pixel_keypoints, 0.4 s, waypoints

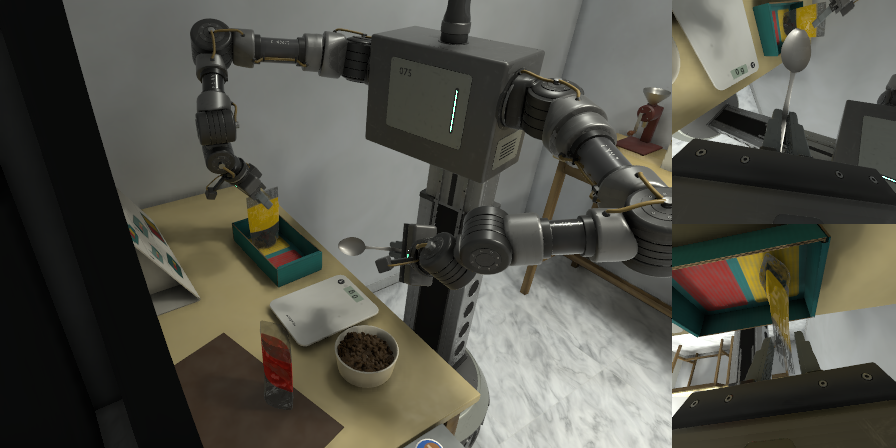R -198 -62 1324, 41 51 76, -65 -42 63, 30. L 123 53 989, -30 -4 95, 8 -100 -1, 9. Base. Camera 808, 3 -84 -54

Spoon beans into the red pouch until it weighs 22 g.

R403417493431460495423451491 L586546500559530500558544500 B500500500
